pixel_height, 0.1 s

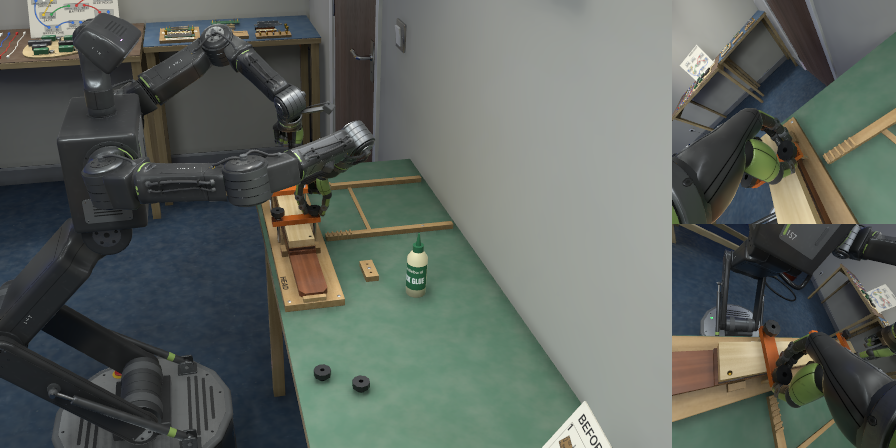R -55 814 1541, 0 100 0, -89 0 46, 25, tips 13 27 124, 24 65 125, 6 68 125, -10 40 63, -21 39 56. L -116 814 1857, 0 100 1, 13 1 -99, 25, tips 16 -27 124, 24 -66 126, 6 -67 125, -10 -40 63, -21 -39 57. Base. Camera 916, 0 48 87, 100 0 0

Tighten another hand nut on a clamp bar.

R313208101501560499485t503513497i499494499m500493498r500500498l500500498 L294155102500559500485t501488497i499509498m500505499r500500498l501499497 B500500500
